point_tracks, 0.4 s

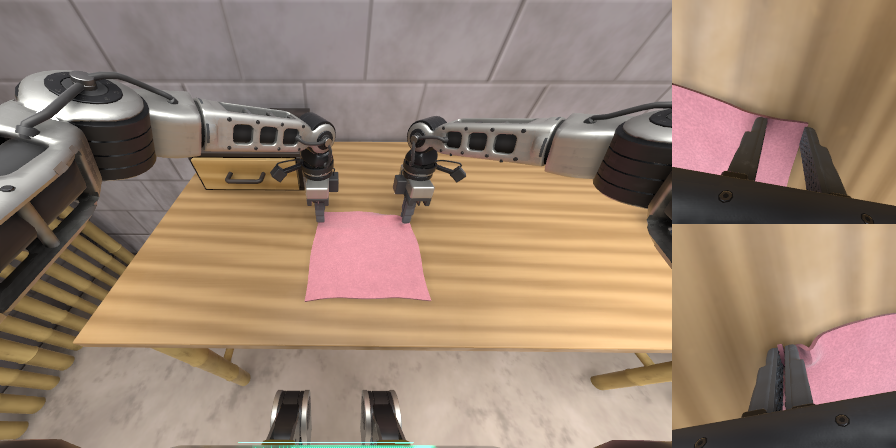R 181 -19 581, -1 76 65, 1 65 -76, 5. L -39 -31 577, 0 67 75, -1 -75 67, 33. Base. Head 0 48. Camera 1234, 0 -67 -74
0: (415.8, 173.9, 0.503)
1: (403.6, 212.8, 0.590)
2: (405.9, 218.7, 0.571)
10: (317.0, 171.8, 0.488)
11: (320.2, 203.7, 0.595)
12: (319.3, 218.4, 0.559)
base: (0.000, 0.000, 0.000)
head: (0.001, 0.839)

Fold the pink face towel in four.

0: (415.7, 175.2, 0.504)
1: (403.5, 213.6, 0.592)
2: (406.0, 220.0, 0.572)
10: (317.3, 176.7, 0.497)
11: (320.4, 207.7, 0.603)
12: (319.6, 221.5, 0.570)
